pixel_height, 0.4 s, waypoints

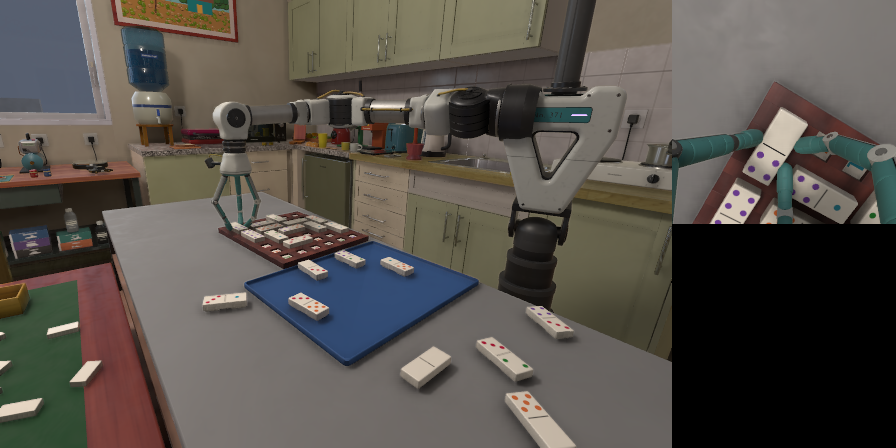R -268 300 924, 0 100 0, 72 0 69, 29, tips 0 -29 199, 13 10 198, -15 9 198. Base. Camera 330, 1 30 95, 100 -2 0

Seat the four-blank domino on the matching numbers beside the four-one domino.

R239220042500500500507t500496500i504502500m496502500 B500501500
